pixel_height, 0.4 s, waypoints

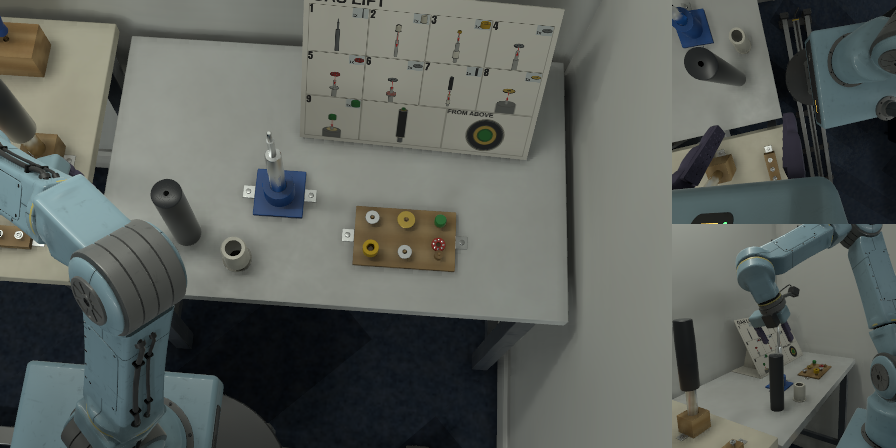R -377 1126 376, 43 88 -22, -8 -20 -98, 72. Camera 1415, 0 95 33, 100 0 0

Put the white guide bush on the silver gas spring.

R090247262488563503500
